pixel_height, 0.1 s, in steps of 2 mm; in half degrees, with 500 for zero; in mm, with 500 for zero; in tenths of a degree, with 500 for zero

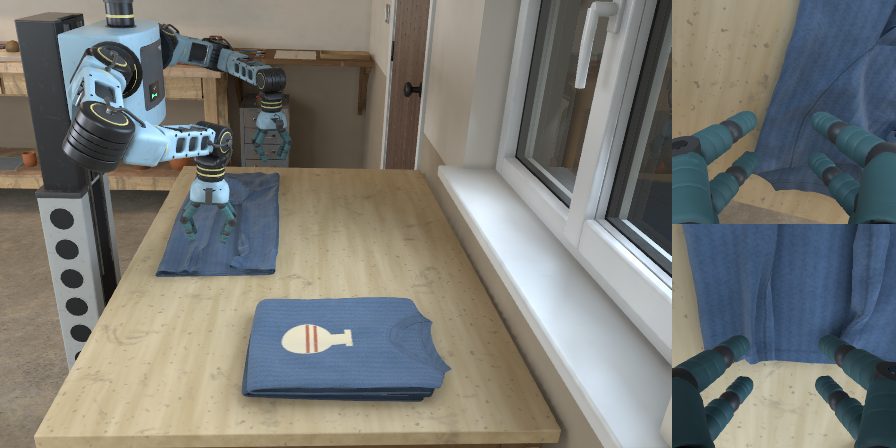R -268 582 1209, -9 100 -1, 99 9 13, 51, tips 19 -34 131, 19 34 131, -19 34 131, -19 -34 131. L -171 549 1694, 0 100 1, -93 1 -37, 40, tips 19 28 131, 19 -28 131, -19 -28 131, -19 28 131. Base. Camera 1450, 1 41 91, 100 -3 0

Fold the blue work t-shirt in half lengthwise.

R208232434500500500501t500500500i500500500m500500500r500500500 L272154450500500500501t500500500i500500500m500500500r500500500 B496491500
